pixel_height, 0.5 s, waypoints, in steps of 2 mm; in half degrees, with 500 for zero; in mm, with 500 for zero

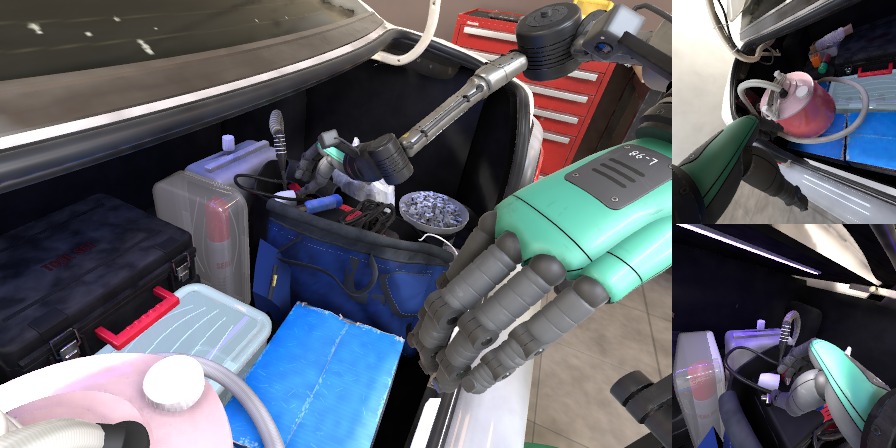R -25 389 721, -53 83 17, -21 -33 92, 26, tips 15 26 124, 21 67 125, 4 68 125, -12 68 122, -28 70 109. L 132 198 192, 0 100 0, 95 0 31, 96, tips 15 12 123, 21 -106 124, 4 -106 125, -13 -107 122, -28 -104 102. Camera 1165, 5 55 83, 100 -10 0

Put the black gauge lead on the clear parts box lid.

R286196372492495486501t500500500i500501501m500500500r500500500l500500500 L502323484
